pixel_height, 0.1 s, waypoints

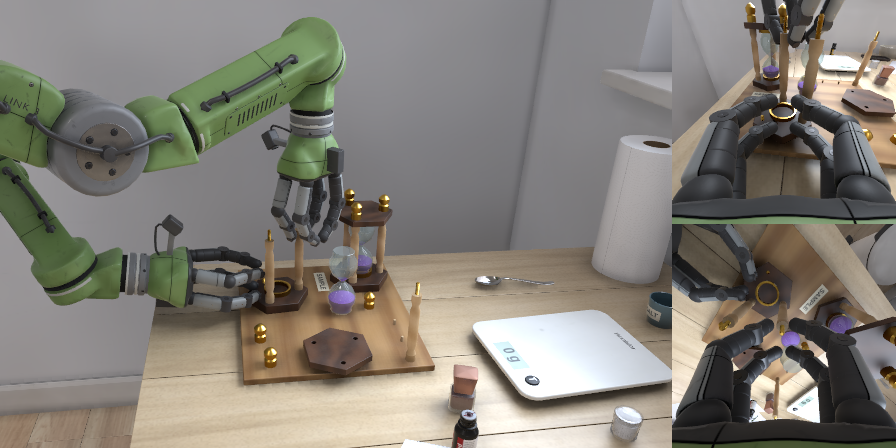R -25 380 821, 0 100 0, 62 0 78, 16, tips 18 -18 147, 18 14 147, -18 9 146, -18 -10 146. L -109 458 811, 95 17 26, 27 -1 -96, 13, tips 18 15 146, 18 -15 146, -18 -15 147, -18 15 147. Base. Camera 506, 1 41 91, 100 -4 0

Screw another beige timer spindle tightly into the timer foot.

R312228126500424500505t500500500i500505499m500509500r500493500 L249283040499500502501i500499501m500497500r500501500 B500500500
